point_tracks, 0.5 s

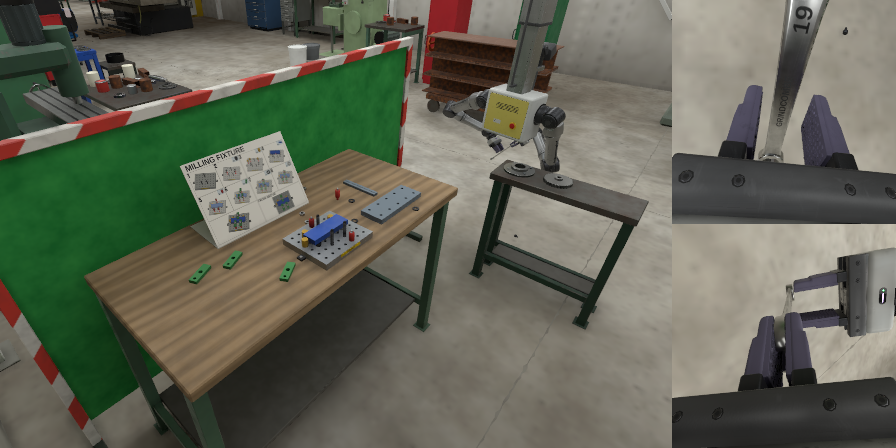R 1296 -580 2964, -63 44 63, -48 -87 13, 7. L 1239 -560 3060, 48 87 -14, -78 35 -51, 36. Base. Camera 1739, -1 -82 -57
0: (527.0, 134.3, 2.888)
1: (512.7, 145.4, 2.962)
2: (510.7, 142.3, 2.966)
10: (490.3, 135.7, 3.077)
11: (496.5, 150.0, 3.046)
12: (500.8, 148.1, 3.074)
base: (0.000, 0.000, 0.000)

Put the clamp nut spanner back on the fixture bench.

0: (527.0, 134.3, 2.888)
1: (512.4, 144.9, 2.963)
2: (511.0, 142.6, 2.965)
10: (491.2, 137.4, 3.076)
11: (497.4, 151.7, 3.045)
12: (501.7, 149.8, 3.074)
